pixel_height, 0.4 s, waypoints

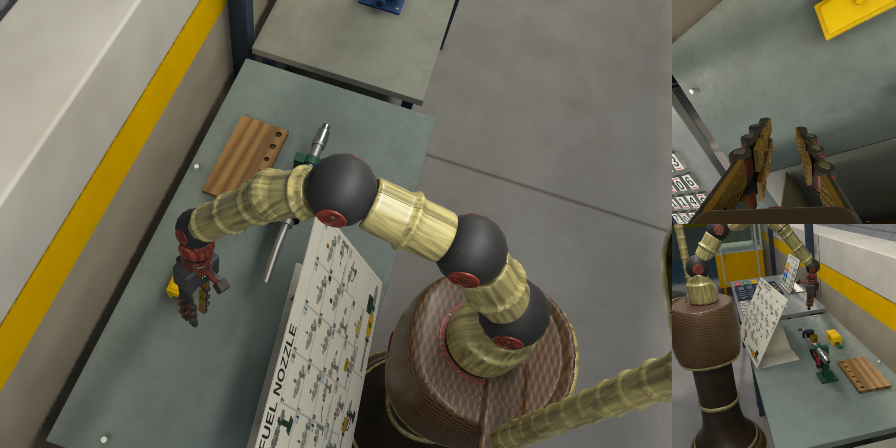R -200 1342 443, -8 95 -31, 63 29 72, 28. Base. Camera 1556, 8 89 45, 100 -9 0

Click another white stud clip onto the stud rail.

R150360174530448510500 B500500500
